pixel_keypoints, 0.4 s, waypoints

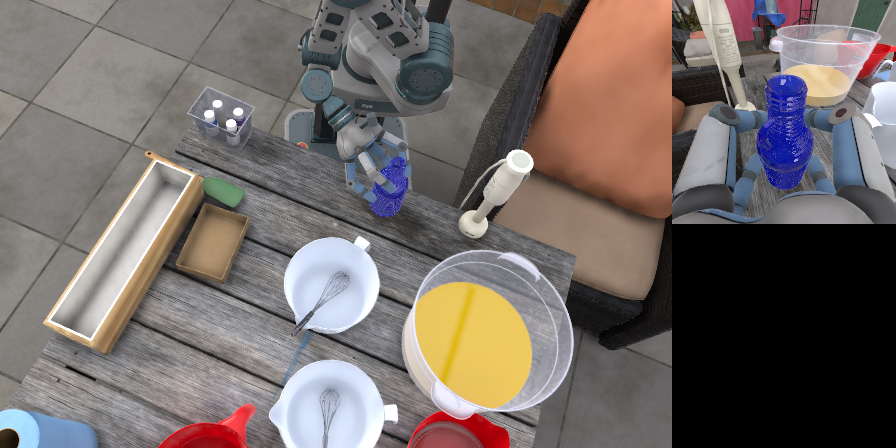R 123 -96 1195, 63 76 14, -74 54 40, 78, tips 0 -37 156, 40 0 157, 0 59 157, -56 0 157. Camera 1909, 8 -42 -91

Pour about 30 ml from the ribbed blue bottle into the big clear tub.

R538364401583427423547453413t500523491i465499484m501460490r538499490
